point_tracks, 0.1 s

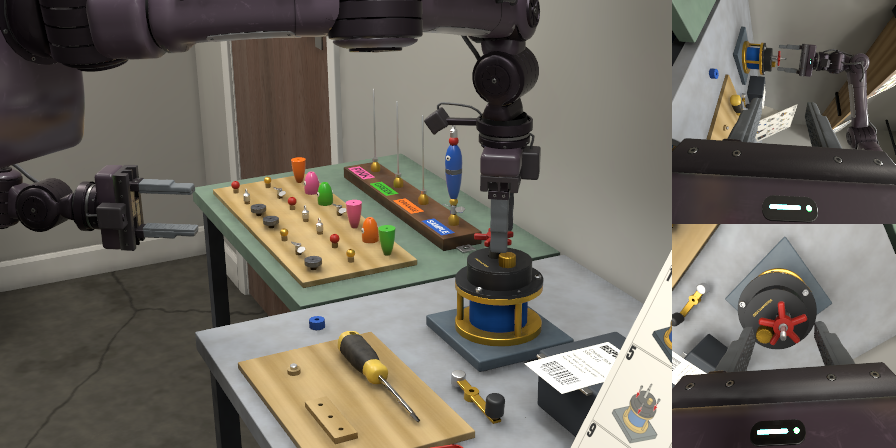R 215 10 1449, 3 93 36, 23 -36 90, 68. L -206 -20 1540, 98 4 -19, -3 -93 -36, 50. Base. Camera 693, -4 -93 -36
0: (503.1, 141.7, 1.405)
1: (497.6, 243.3, 1.409)
2: (504.2, 218.5, 1.488)
10: (103.3, 205.8, 1.563)
11: (183.4, 184.9, 1.527)
12: (187.6, 232.3, 1.553)
base: (0.000, 0.000, 0.000)

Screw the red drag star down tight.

0: (502.6, 141.5, 1.406)
1: (497.0, 243.5, 1.408)
2: (503.8, 218.0, 1.490)
10: (103.0, 205.9, 1.563)
11: (183.1, 184.9, 1.527)
12: (187.4, 232.3, 1.553)
